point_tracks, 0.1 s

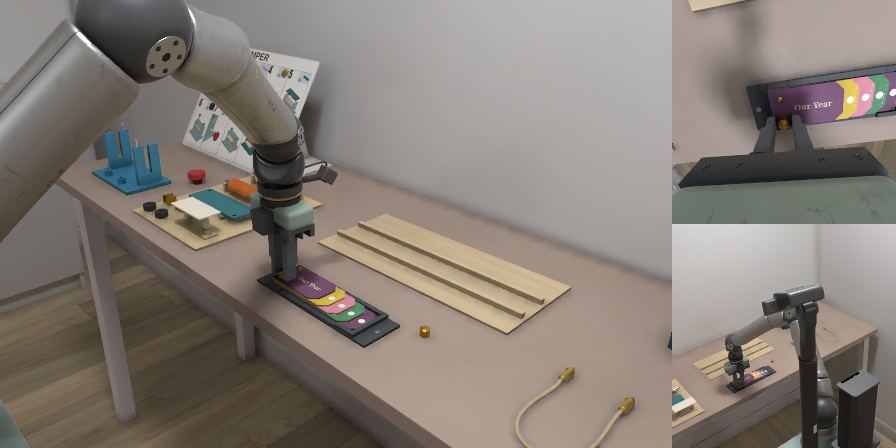R -85 73 988, 0 91 42, 63 32 -70, 23. Base. Camera 1315, 0 -91 -42
0: (279.6, 199.3, 0.938)
1: (275.3, 263.0, 1.003)
2: (290.4, 272.8, 0.973)
base: (0.000, 0.000, 0.000)

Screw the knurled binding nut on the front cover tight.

0: (280.4, 199.5, 0.939)
1: (279.1, 265.8, 0.996)
2: (286.7, 270.2, 0.983)
